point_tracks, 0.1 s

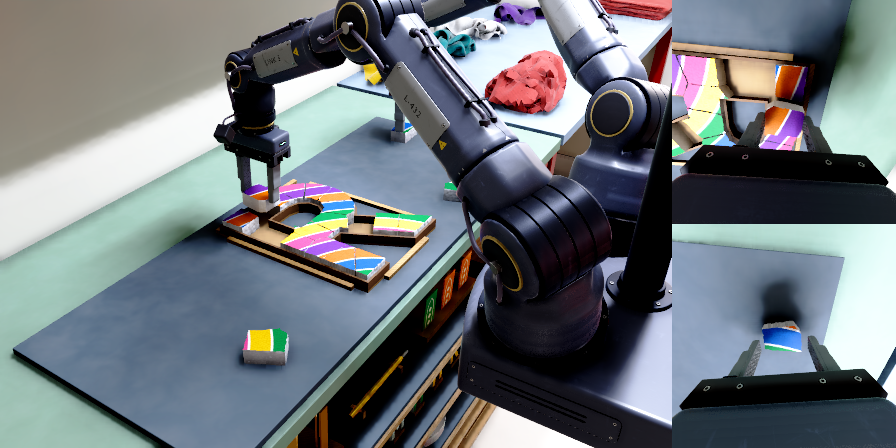R 155 -234 1560, 0 85 52, 41 -48 78, 67. L -137 -59 1242, 0 85 53, -83 -29 48, 53. Base. Camera 675, -1 -85 -52
0: (406.9, 66.7, 1.498)
1: (397.5, 125.8, 1.526)
2: (410.7, 111.8, 1.594)
10: (253.8, 128.0, 1.179)
11: (242.4, 184.6, 1.259)
12: (273.9, 195.7, 1.225)
base: (0.000, 0.000, 0.000)

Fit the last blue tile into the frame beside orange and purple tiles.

0: (406.8, 67.3, 1.498)
1: (397.5, 126.3, 1.527)
2: (410.6, 112.3, 1.595)
10: (254.0, 128.1, 1.178)
11: (243.4, 185.0, 1.258)
12: (273.3, 195.5, 1.225)
